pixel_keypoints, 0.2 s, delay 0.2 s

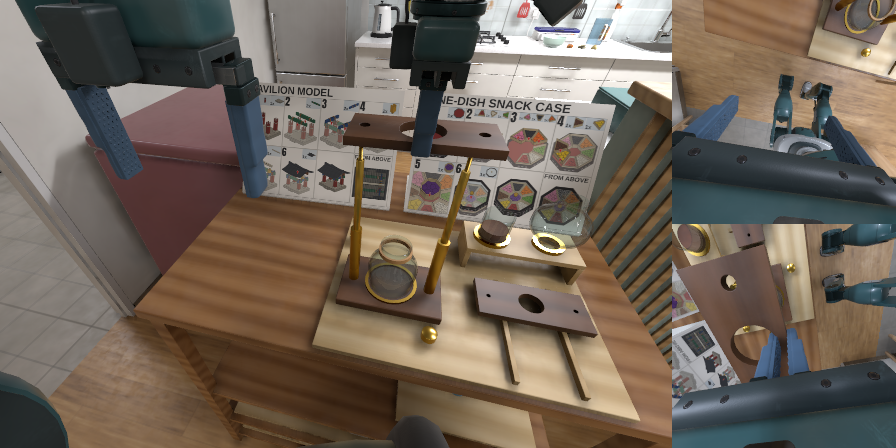R 98 -94 345, 0 77 63, -23 62 -75, 10. L -123 -44 249, 0 77 64, 97 15 -18, 110. Base. Camera 491, 0 -77 -64

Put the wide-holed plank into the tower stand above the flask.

R600206555578377534578388557 L286145499 B500500500
